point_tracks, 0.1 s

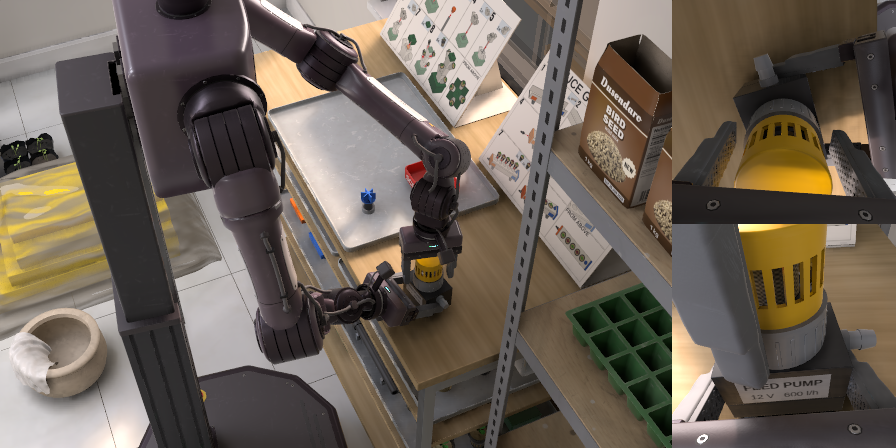R 177 135 1825, 81 -8 58, 50 62 -61, 80. L 179 96 1787, 3 68 73, -99 13 -8, 75. Base. Camera 1454, -3 -69 -73
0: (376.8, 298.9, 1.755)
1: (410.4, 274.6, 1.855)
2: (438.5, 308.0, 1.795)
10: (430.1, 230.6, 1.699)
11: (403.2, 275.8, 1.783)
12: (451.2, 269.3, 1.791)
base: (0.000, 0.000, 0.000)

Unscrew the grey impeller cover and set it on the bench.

0: (376.6, 298.8, 1.755)
1: (412.1, 276.4, 1.851)
2: (436.5, 305.5, 1.798)
10: (429.5, 231.7, 1.702)
11: (410.5, 275.9, 1.787)
12: (443.3, 271.4, 1.792)
